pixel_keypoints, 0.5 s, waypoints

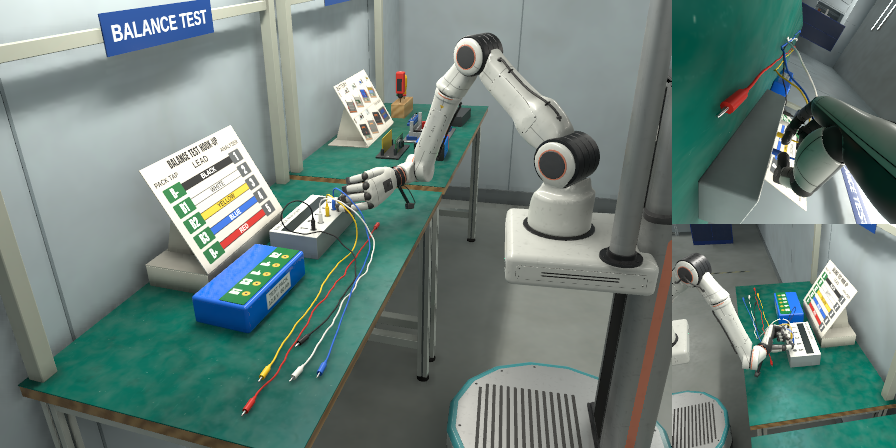R -2 -64 1732, -95 17 24, -17 35 -92, 5, tips 22 48 155, 27 85 157, 10 63 93, -15 60 82, -31 58 74. Base. Camera 756, -5 -91 -42

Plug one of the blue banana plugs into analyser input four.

R548460462511490441515495435t502499500i498502499m500499512r500498511l501498509 B500500500
